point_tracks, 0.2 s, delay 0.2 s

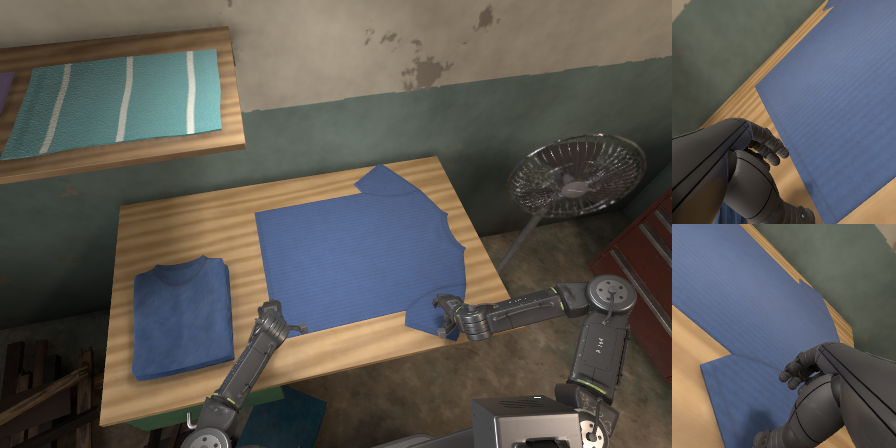R 308 269 1182, -2 58 82, -22 -80 56, 54, tips 13 6 105, 18 72 105, 3 73 105, -10 72 102, -23 76 91. L -168 279 1163, -2 57 82, 22 80 -56, 54, tips 13 -6 105, 18 -72 105, 3 -73 105, -10 -72 102, -23 -76 91. Base. Camera 1202, 2 -58 -82
0: (450.0, 297.1, 1.084)
1: (444.5, 326.4, 1.161)
2: (435.2, 303.1, 1.203)
3: (0.013, 0.006, 0.105)
4: (0.018, 0.072, 0.105)
5: (0.003, 0.073, 0.105)
6: (-0.010, 0.072, 0.102)
7: (-0.023, 0.076, 0.091)
10: (272.5, 302.1, 1.065)
11: (278.9, 331.5, 1.143)
12: (275.2, 307.5, 1.184)
13: (0.013, -0.006, 0.105)
14: (0.018, -0.072, 0.105)
15: (0.003, -0.073, 0.105)
16: (-0.010, -0.072, 0.102)
17: (-0.023, -0.076, 0.091)
base: (0.000, 0.000, 0.000)

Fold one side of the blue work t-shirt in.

0: (447.8, 304.3, 1.115)
1: (442.0, 331.0, 1.194)
2: (434.1, 310.8, 1.231)
3: (0.013, 0.012, 0.105)
4: (0.018, 0.069, 0.105)
5: (0.003, 0.071, 0.105)
6: (-0.010, 0.068, 0.102)
7: (-0.023, 0.070, 0.092)
10: (274.2, 308.2, 1.097)
11: (279.9, 334.6, 1.178)
12: (277.0, 314.4, 1.213)
13: (0.013, -0.014, 0.105)
14: (0.018, -0.068, 0.105)
15: (0.003, -0.071, 0.105)
16: (-0.010, -0.068, 0.102)
17: (-0.023, -0.070, 0.092)
